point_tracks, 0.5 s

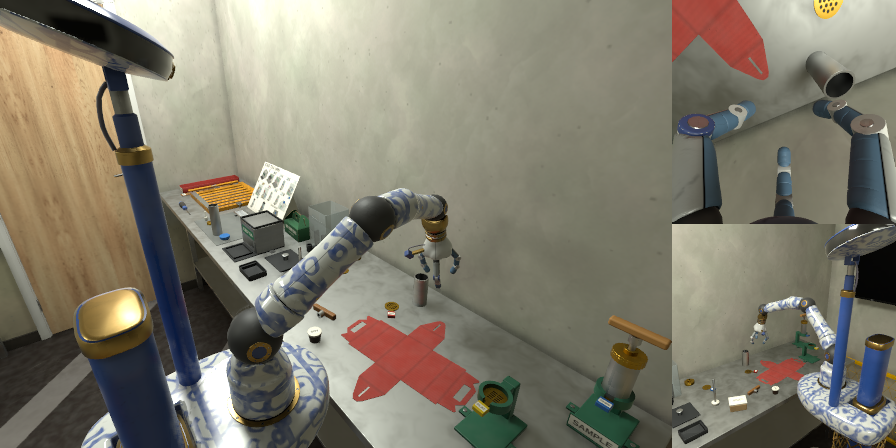R 328 159 1139, 22 82 53, 30 -58 76, 73, tips 0 -45 147, 39 23 146, -38 22 147. Base. Camera 789, -2 -91 -40
0: (435.8, 243.4, 1.074)
1: (437.0, 283.5, 1.103)
2: (439.5, 263.4, 1.174)
3: (0.000, -0.045, 0.147)
4: (0.039, 0.023, 0.146)
5: (-0.038, 0.022, 0.147)
base: (0.000, 0.000, 0.000)

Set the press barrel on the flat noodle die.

0: (423.9, 233.7, 1.171)
1: (428.6, 271.8, 1.187)
2: (419.1, 256.5, 1.269)
3: (0.000, -0.044, 0.147)
4: (0.039, 0.022, 0.146)
5: (-0.039, 0.022, 0.147)
